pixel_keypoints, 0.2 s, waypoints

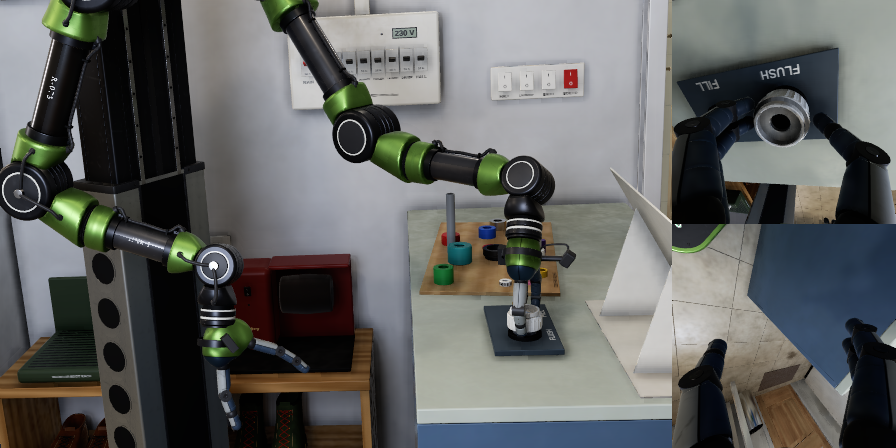R -116 289 1539, 60 78 17, 75 -62 23, 126, tips 0 -75 146, 12 74 147, -12 74 147. L 327 160 1560, 11 91 40, -33 42 -84, 64, tips 0 41 145, 12 -40 146, -12 -40 146. Base. Camera 1500, -5 -97 -26

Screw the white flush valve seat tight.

R389670500t500500500i500500500m500500500 L685544500683652503690619498t500496500i500504500m500504500 B500500500
